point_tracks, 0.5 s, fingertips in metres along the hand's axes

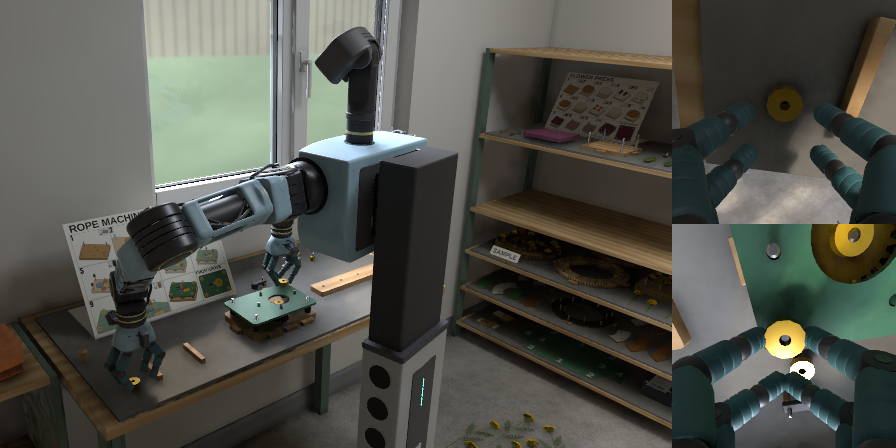R -159 156 1723, -4 94 34, -85 14 -51, 22, tips 19 -18 130, 19 20 131, -19 6 126, -19 -5 126. L -437 332 1303, -4 94 34, 63 -24 74, 41, tips 18 29 131, 19 -29 131, -19 -29 131, -19 29 131. Base. Camera 820, 4 -94 -34
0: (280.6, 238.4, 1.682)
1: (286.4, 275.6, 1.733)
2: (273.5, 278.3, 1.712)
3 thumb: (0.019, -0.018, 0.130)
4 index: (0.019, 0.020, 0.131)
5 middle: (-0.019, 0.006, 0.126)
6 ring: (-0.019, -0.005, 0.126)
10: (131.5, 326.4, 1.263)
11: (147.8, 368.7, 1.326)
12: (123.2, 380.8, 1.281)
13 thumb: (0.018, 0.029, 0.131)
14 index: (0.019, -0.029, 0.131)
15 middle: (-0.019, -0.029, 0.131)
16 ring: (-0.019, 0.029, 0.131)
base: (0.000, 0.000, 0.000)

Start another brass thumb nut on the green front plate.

0: (280.6, 238.5, 1.682)
1: (284.2, 276.1, 1.730)
2: (275.8, 277.9, 1.716)
3 thumb: (0.019, -0.001, 0.124)
4 index: (0.019, -0.007, 0.119)
5 middle: (-0.019, -0.004, 0.121)
6 ring: (-0.019, 0.005, 0.121)
10: (132.6, 334.1, 1.269)
11: (148.7, 375.8, 1.332)
12: (124.3, 388.1, 1.287)
